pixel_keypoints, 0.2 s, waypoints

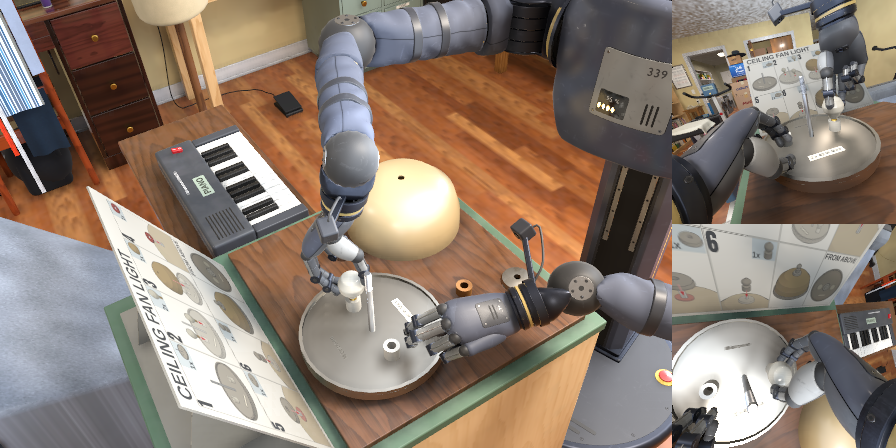R 20 87 914, 48 72 51, -84 20 51, 34, tips 14 21 124, 24 70 126, 6 70 125, -10 42 56, -22 41 51. L 124 160 874, -58 46 67, 76 2 64, 18, tips 15 -30 124, 24 -64 125, 6 -64 125, -10 -40 66, -22 -39 59. Camera 778, -9 -73 -67

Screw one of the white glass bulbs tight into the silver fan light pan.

R481485516520588497504582501t502510498i499493499m500496499r499500500l501500500 L644625508597667514570674500t492520501i500500500m500500500r500500500l500500500
